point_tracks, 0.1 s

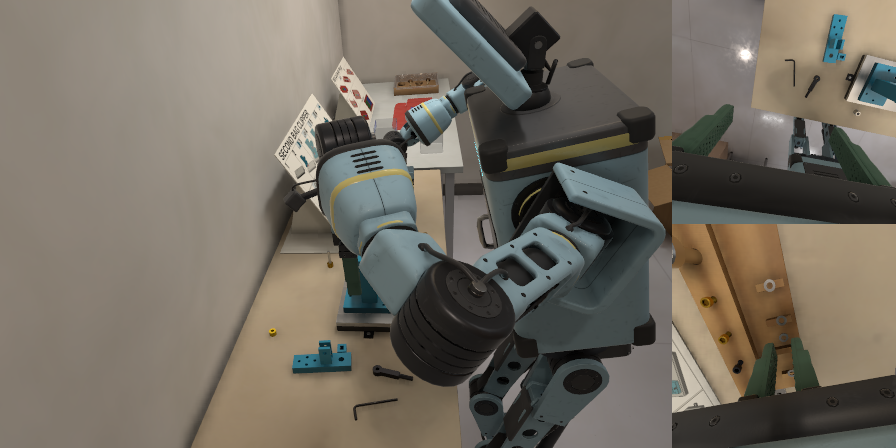R 209 -74 1648, 11 85 51, 98 -2 -18, 18. L 37 65 794, 13 86 50, 15 -52 84, 110. Base. Camera 851, -11 -85 -52
0: (395.2, 168.6, 1.586)
1: (391.4, 201.1, 1.651)
2: (402.7, 200.8, 1.645)
10: (349.5, 198.1, 0.734)
11: (362.1, 241.2, 0.849)
12: (352.9, 288.5, 0.739)
base: (0.000, 0.000, 0.000)

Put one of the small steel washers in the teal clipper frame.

0: (395.6, 170.5, 1.593)
1: (391.5, 202.8, 1.659)
2: (402.8, 202.5, 1.652)
10: (349.5, 198.0, 0.734)
11: (362.1, 241.2, 0.849)
12: (352.9, 288.4, 0.739)
